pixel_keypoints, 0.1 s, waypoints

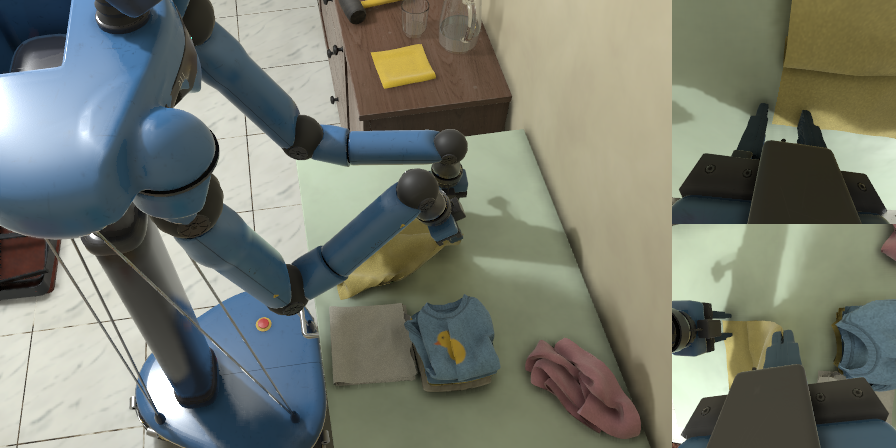R 241 22 1446, 43 37 82, 23 84 -50, 2. L 252 -34 1684, 4 58 81, -100 7 1, 39. Base. Camera 2172, -5 -58 -81

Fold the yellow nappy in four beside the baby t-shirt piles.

R598481500616510499618519501 L608431501593480501614477501 B500501500
